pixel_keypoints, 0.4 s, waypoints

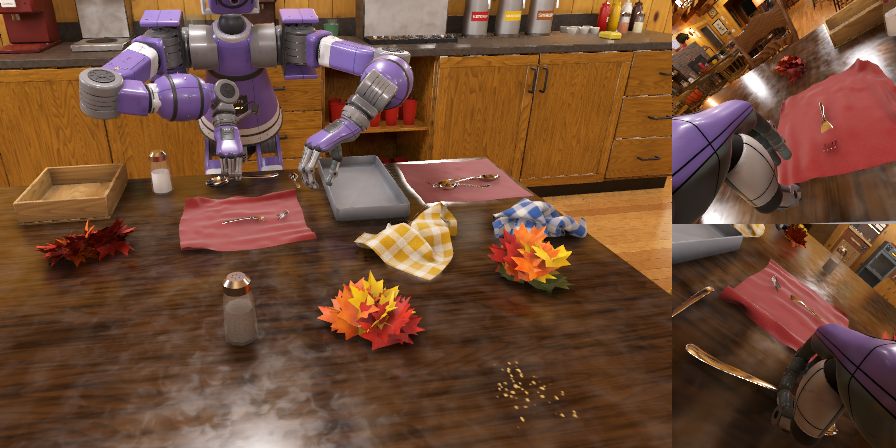R -255 -112 1349, 0 90 44, 21 43 -88, 0, tips 17 37 106, 20 52 108, 6 44 64, -10 42 57. L -36 -94 1124, -12 92 37, 86 -9 51, 31, tips 15 -23 124, 21 -69 125, 4 -70 125, -13 -70 122. Base. Camera 1258, 0 -90 -44

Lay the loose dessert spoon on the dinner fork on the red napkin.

R396360490400426493401432487t500503499i501497498m500500501r500499502 L489351500t500500500i500500500m500500500r500500500 B500500500
